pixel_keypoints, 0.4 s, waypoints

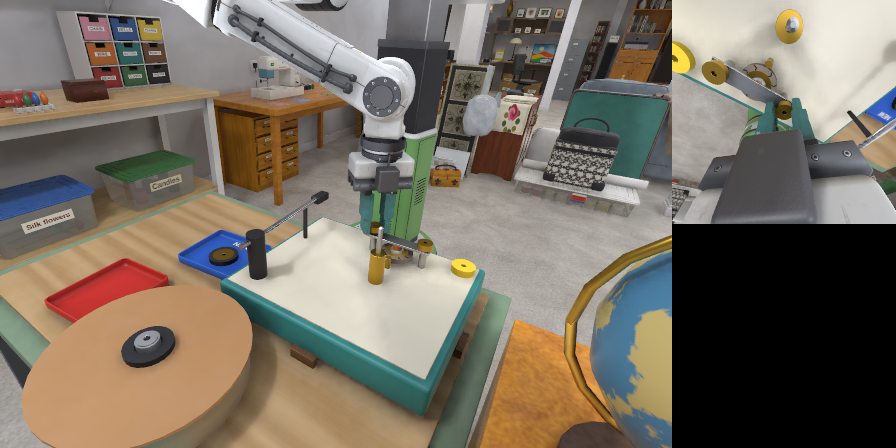R 67 0 609, -3 88 48, -98 6 -18, 24. Base. Camera 1208, 4 -88 -47

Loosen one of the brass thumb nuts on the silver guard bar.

R544396497541493503536500491 B500500500
